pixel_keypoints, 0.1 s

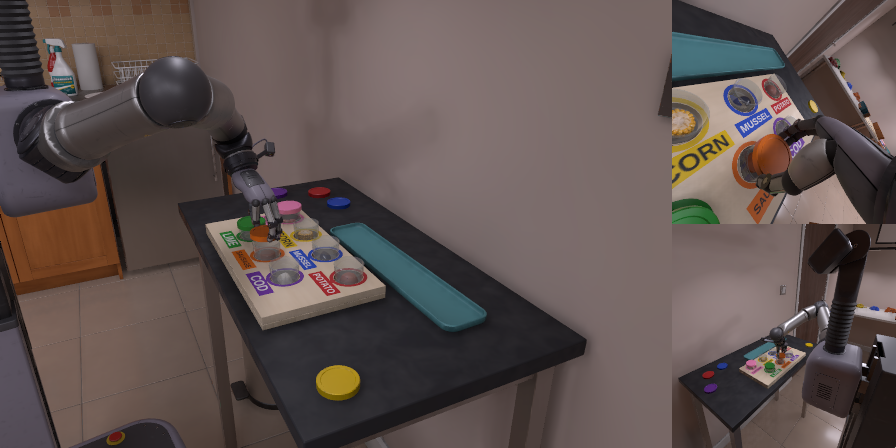R -133 11 982, 2 92 40, 57 32 -76, 53, tips 13 7 104, 20 72 105, 5 72 105, -8 36 47. Base. Camera 1336, -2 -92 -40

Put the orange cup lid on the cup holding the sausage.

R423417501422501496436516507t501512499i499493500m500494499r500500500 B500500500
